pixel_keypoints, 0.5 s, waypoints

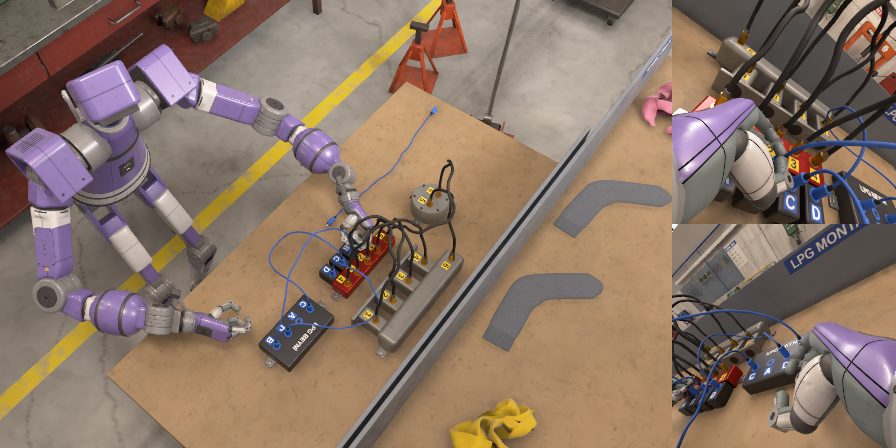R -240 234 1719, 69 -31 66, 67 61 -42, 13, tips 17 27 107, 17 67 108, 6 43 74, -10 40 66. L 42 72 1828, -38 91 -15, -93 -38 6, 0, tips 17 -40 104, 19 -54 108, 6 -45 62, -10 -43 56. Base. Camera 1639, -3 -55 -84

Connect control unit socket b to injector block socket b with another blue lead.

R372658500404622501414637499t500499500i500500500m500500500r500500499 L529483509509538510518543510t505480487i505520485m500500500r500500500 B500500500
